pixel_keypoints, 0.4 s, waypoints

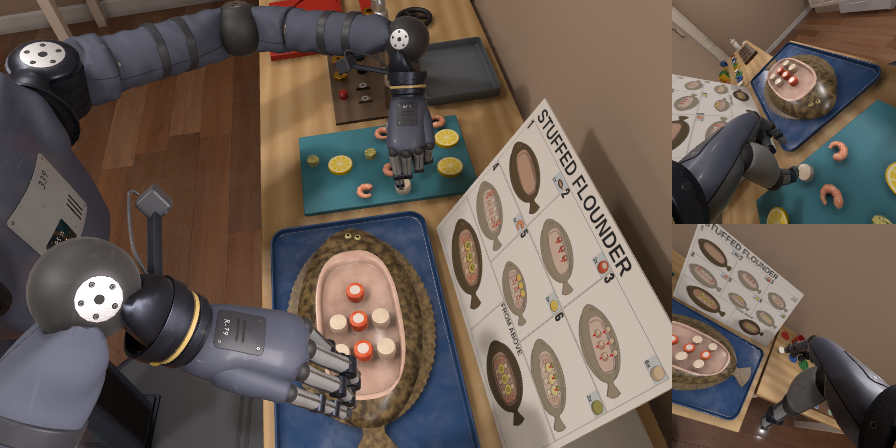R -48 147 550, 11 62 78, 99 -7 -9, 96, tips 15 -12 123, 21 106 124, 4 106 125, -13 107 122, -28 104 102. L 114 -91 1006, 11 63 77, 6 -78 62, 24, tips 15 -20 125, 15 -74 125, 6 -44 74, -10 -40 66, -21 -39 59. Base. Camera 824, -11 -62 -78

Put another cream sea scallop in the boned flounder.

R422634500 L564339524565404520565427525t500500500i500500500m500501499r500500500l500500500 B500500500
